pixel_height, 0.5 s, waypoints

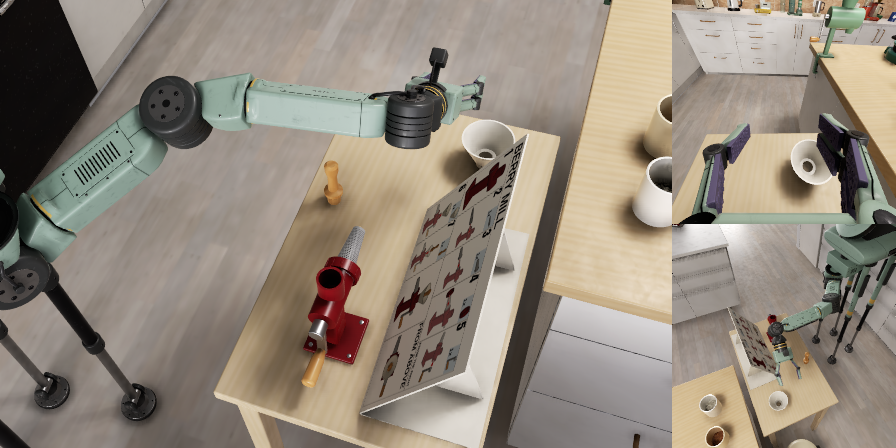R 149 959 959, 36 50 79, 92 -5 -38, 84. Base. Camera 1178, -4 82 57, 100 5 0

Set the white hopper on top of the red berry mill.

R458103181492530511523 B500500500
